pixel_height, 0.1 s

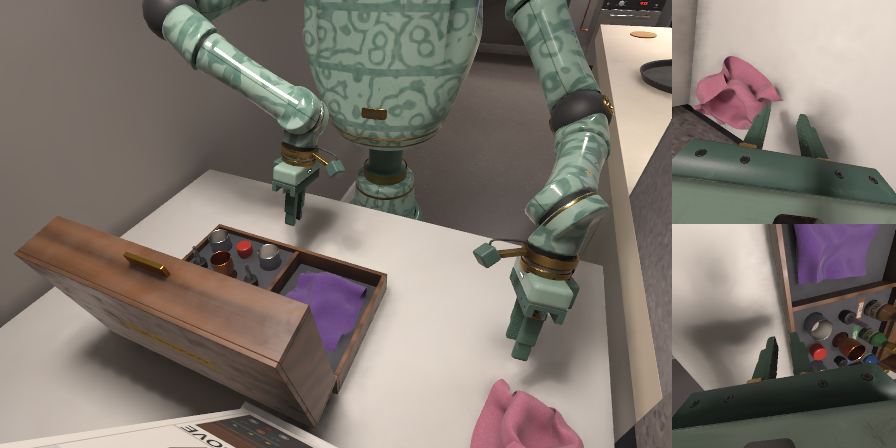R -109 480 603, -18 97 -16, -35 -22 -91, 18. L 246 509 321, -16 93 -32, 22 35 91, 38. Base. Camera 584, -3 64 77, 100 5 0

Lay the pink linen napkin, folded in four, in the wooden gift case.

R293215104 L516341073501486506500 B500500500
